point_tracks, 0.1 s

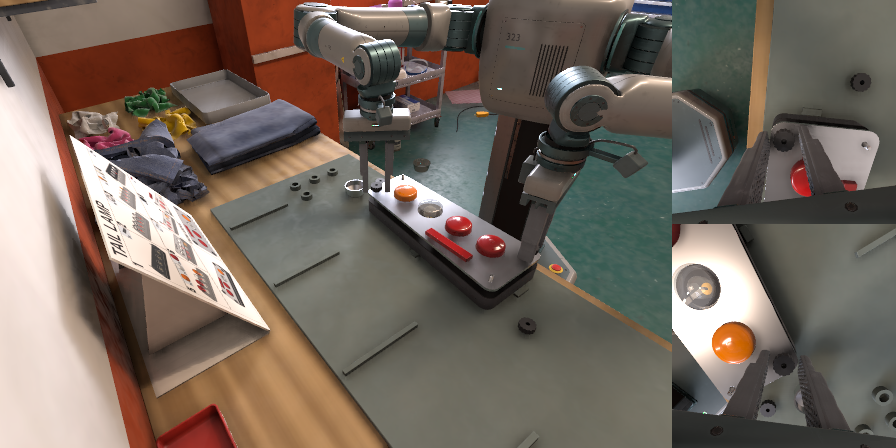R 89 -86 853, 6 78 62, -100 1 10, 36. L 338 39 669, 7 78 62, -65 51 -57, 36. Base. Camera 546, -7 -78 -62
0: (375.5, 133.8, 0.779)
1: (388.3, 184.0, 0.851)
2: (362.8, 184.4, 0.856)
10: (549.5, 187.1, 0.595)
11: (524.4, 254.4, 0.654)
12: (536.2, 237.0, 0.685)
base: (0.000, 0.000, 0.000)

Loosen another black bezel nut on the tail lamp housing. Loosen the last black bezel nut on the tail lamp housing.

0: (375.2, 133.7, 0.779)
1: (386.2, 188.1, 0.838)
2: (365.4, 180.4, 0.868)
10: (549.7, 187.3, 0.595)
11: (515.8, 248.9, 0.665)
12: (545.0, 242.3, 0.673)
